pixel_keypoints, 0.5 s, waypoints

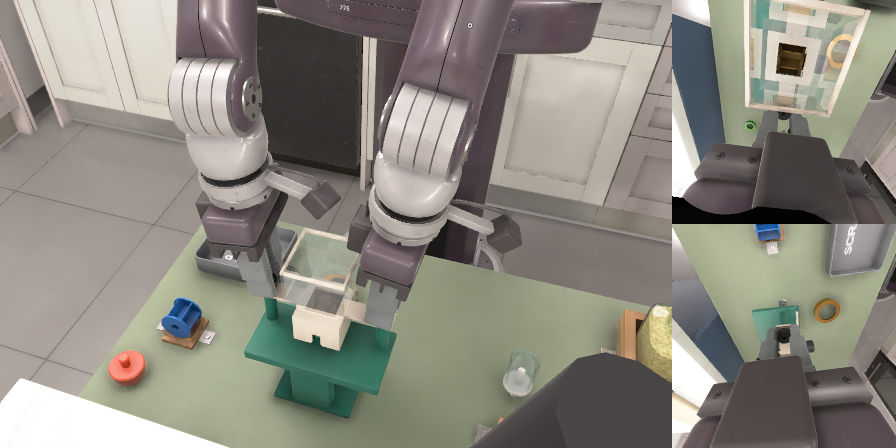R -76 57 677, 12 73 67, 25 -67 70, 19. L 50 84 644, -10 71 70, 36 -63 69, 20. Base. Camera 647, -1 -73 -69

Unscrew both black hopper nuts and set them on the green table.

R407447501437581513424570488 L569499499542611487556629514 B500500500
